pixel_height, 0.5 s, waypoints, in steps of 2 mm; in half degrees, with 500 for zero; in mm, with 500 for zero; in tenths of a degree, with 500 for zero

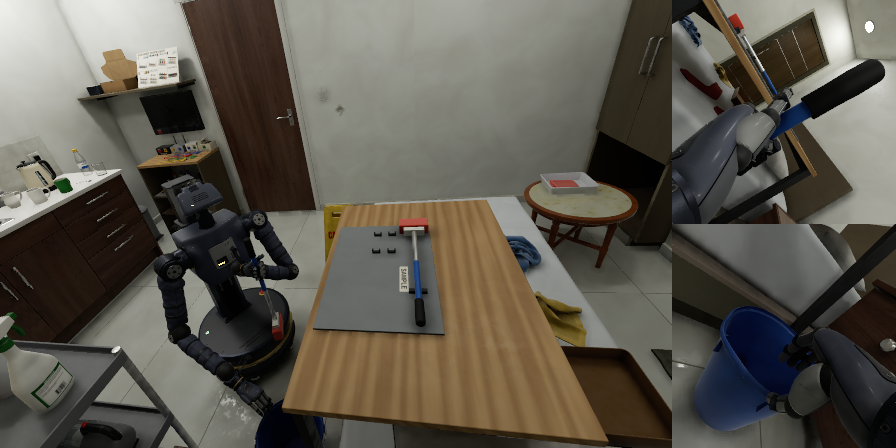R -486 1278 720, 30 93 -22, 81 -37 -45, 46, tips 15 17 124, 21 77 125, 4 78 125, -12 78 122, -27 80 109. L -451 778 981, 18 -28 -94, -97 11 -22, 0, tips 64 -97 78, 22 -39 61, 6 -39 52, -12 -37 47, -28 -35 52. Base. Camera 1583, -7 51 86, 99 14 0

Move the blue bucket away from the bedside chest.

R267410133500500500501t500499499i500500500m500500500r500500500 L253273403500500500500t500501501i500498497m500495500r500497499l500498497 B500500500
